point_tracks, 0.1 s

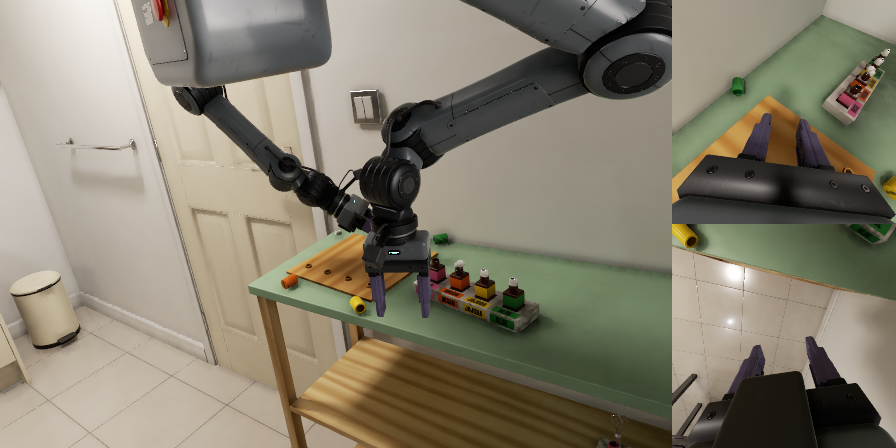R 107 131 778, 14 92 36, 96 -3 -29, 60. L 126 21 1170, 87 50 0, -22 39 -89, 36. Base. Camera 538, -14 -92 -36
0: (394.8, 236.8, 0.735)
1: (377.4, 305.1, 0.790)
2: (427.5, 305.9, 0.767)
10: (344.1, 206.5, 1.171)
11: (386.0, 236.4, 1.145)
12: (389.0, 226.9, 1.196)
base: (0.000, 0.000, 0.000)

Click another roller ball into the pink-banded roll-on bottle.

0: (394.9, 236.8, 0.735)
1: (377.4, 305.2, 0.789)
2: (427.5, 306.0, 0.766)
10: (337.6, 198.5, 1.214)
11: (373.4, 232.8, 1.193)
12: (377.6, 223.8, 1.243)
